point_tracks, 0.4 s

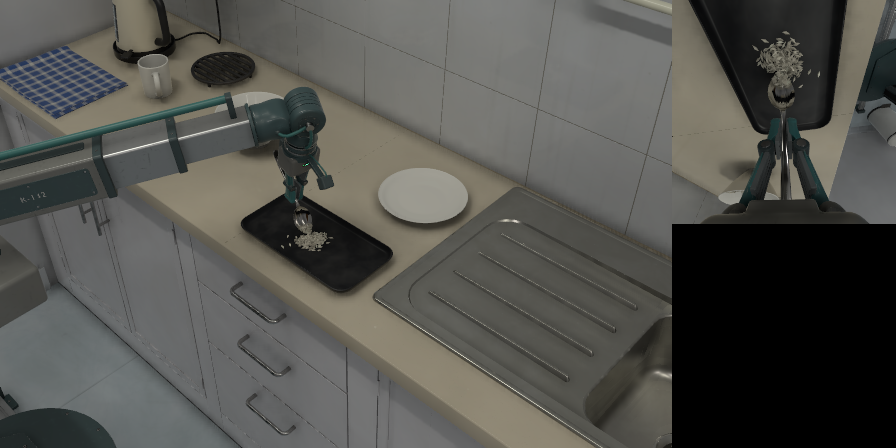R -87 -64 1697, -12 64 76, -79 40 -47, 5. Base. Camera 1131, -2 -77 -64
0: (298.2, 151.5, 1.606)
1: (298.0, 189.9, 1.702)
2: (288.2, 194.5, 1.691)
base: (0.000, 0.000, 0.000)

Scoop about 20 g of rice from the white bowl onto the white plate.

0: (313.9, 165.0, 1.577)
1: (301.4, 190.2, 1.686)
2: (293.6, 193.9, 1.676)
